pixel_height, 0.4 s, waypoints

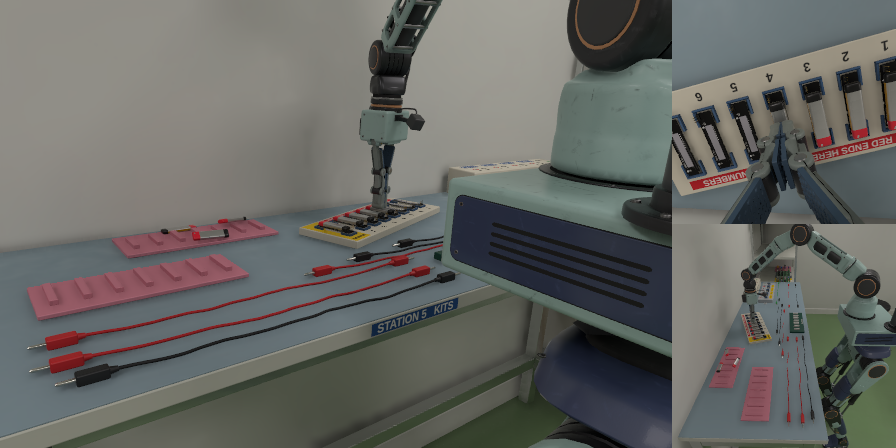R 101 237 1046, -1 100 0, -57 0 -82, 0. Base. Camera 284, 1 27 96, 100 -4 0

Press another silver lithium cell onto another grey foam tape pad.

R379196052500500500501 B500500500
